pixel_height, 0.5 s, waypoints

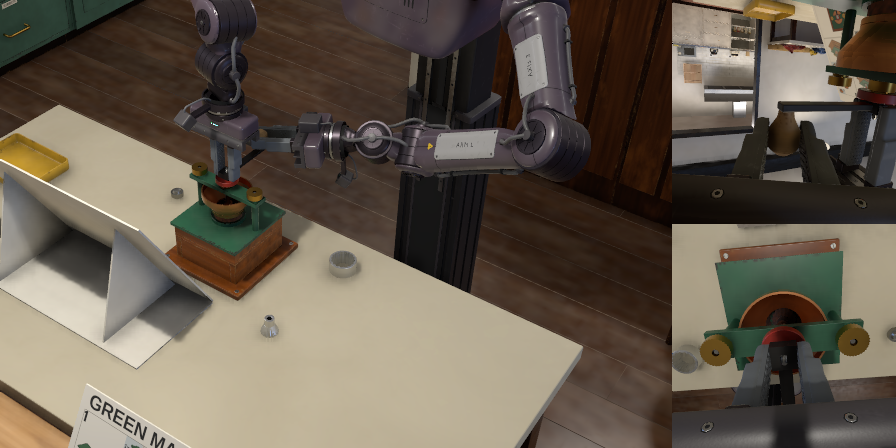R -157 1009 1371, 0 100 0, -83 0 56, 22. L -104 994 1449, -97 12 21, -21 0 -98, 25. Base. Camera 1200, 2 63 77, 100 -3 0

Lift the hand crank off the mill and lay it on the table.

R226169192500500500491 L260137207500500500531 B500500500
